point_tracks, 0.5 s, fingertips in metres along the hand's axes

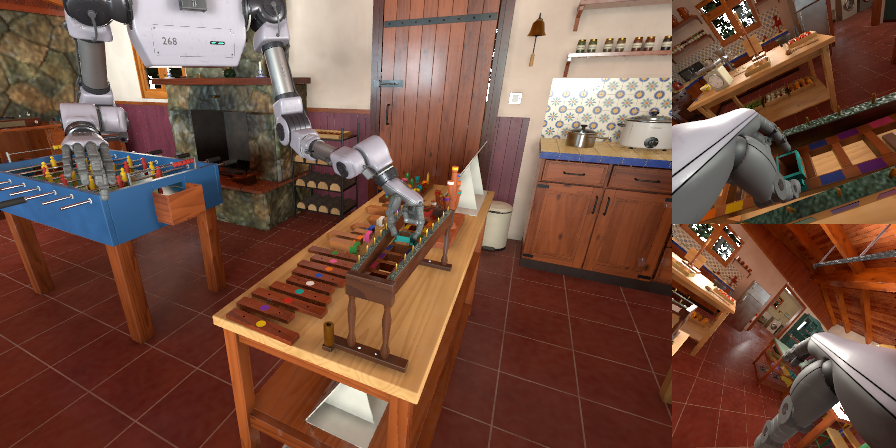R -473 -74 728, 25 97 -7, 54 -20 -82, 96, tips 15 -12 123, 26 105 124, 5 106 125, -16 106 122, -40 102 103. L 177 21 914, -4 98 21, -95 -10 28, 24, tips 15 -20 124, 23 -74 126, 5 -43 71, -11 -41 64, -27 -38 57. Base. Camera 574, -1 -92 -38
0: (92.1, 131.2, 0.737)
1: (103.4, 194.4, 0.775)
2: (104.1, 178.1, 0.680)
3 thumb: (0.015, -0.012, 0.123)
4 index: (0.026, 0.105, 0.124)
5 middle: (0.005, 0.106, 0.125)
6 ring: (-0.016, 0.106, 0.122)
7 little: (-0.040, 0.102, 0.103)
10: (407.9, 184.3, 0.888)
11: (395.5, 230.2, 0.920)
12: (412.6, 232.0, 0.907)
13 thumb: (0.015, -0.020, 0.124)
14 index: (0.023, -0.074, 0.126)
15 middle: (0.005, -0.043, 0.071)
16 ring: (-0.011, -0.041, 0.064)
17 little: (-0.027, -0.038, 0.057)
base: (0.000, 0.000, 0.000)

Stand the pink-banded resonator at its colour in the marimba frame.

0: (92.1, 131.1, 0.737)
1: (103.4, 194.3, 0.775)
2: (104.1, 178.1, 0.680)
10: (403.4, 159.2, 0.899)
11: (392.5, 205.9, 0.927)
12: (409.5, 206.5, 0.920)
15 middle: (0.005, -0.043, 0.074)
16 ring: (-0.011, -0.040, 0.065)
17 little: (-0.027, -0.038, 0.059)
